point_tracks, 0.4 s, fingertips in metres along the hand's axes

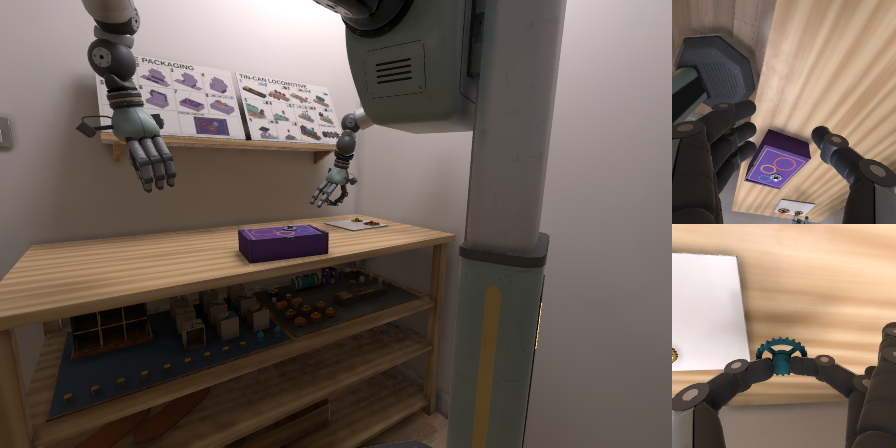R -13 -79 1292, -22 93 28, -70 5 -71, 12, tips 0 -18 128, 23 93 137, 0 12 131, -23 87 140. L -391 -92 694, 14 94 32, -74 -12 66, 53, tips 0 36 145, 23 -35 147, 0 -35 147, -23 -35 147. Base. Camera 1059, 1 -98 -18
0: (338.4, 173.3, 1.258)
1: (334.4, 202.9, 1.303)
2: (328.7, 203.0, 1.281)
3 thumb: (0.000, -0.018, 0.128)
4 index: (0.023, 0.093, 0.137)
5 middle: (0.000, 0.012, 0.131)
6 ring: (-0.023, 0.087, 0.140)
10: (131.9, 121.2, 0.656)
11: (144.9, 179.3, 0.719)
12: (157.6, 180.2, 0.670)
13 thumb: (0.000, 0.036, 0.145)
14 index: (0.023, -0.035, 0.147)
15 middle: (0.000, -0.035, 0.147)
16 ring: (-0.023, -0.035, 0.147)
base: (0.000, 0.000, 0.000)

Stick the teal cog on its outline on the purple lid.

0: (331.0, 171.7, 1.152)
1: (325.8, 204.1, 1.192)
2: (321.9, 204.1, 1.177)
3 thumb: (0.000, -0.015, 0.127)
4 index: (0.023, 0.091, 0.138)
5 middle: (0.000, 0.010, 0.130)
6 ring: (-0.023, 0.089, 0.139)
10: (132.1, 121.5, 0.656)
11: (145.0, 179.5, 0.719)
12: (157.7, 180.5, 0.670)
